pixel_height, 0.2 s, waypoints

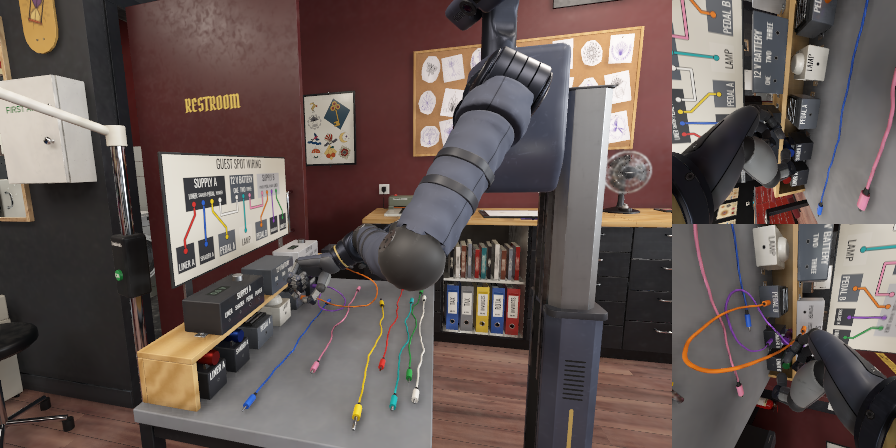R 54 327 1143, -15 68 72, -99 -7 -14, 8, tips 18 30 107, 18 63 107, 7 44 75, -10 40 66, -22 39 60. L -101 311 810, -52 74 -42, 71 10 -70, 8, tips 17 -31 106, 18 -63 108, 6 -44 74, -10 -40 66, -21 -39 60. Base. Camera 435, 0 16 99, 100 3 0

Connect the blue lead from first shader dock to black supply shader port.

R348269114500519500499t500499499i500500500m500499499r500500500l500500500 L286317105500482499501t501500500i500500500m500500500r500500500l500500500
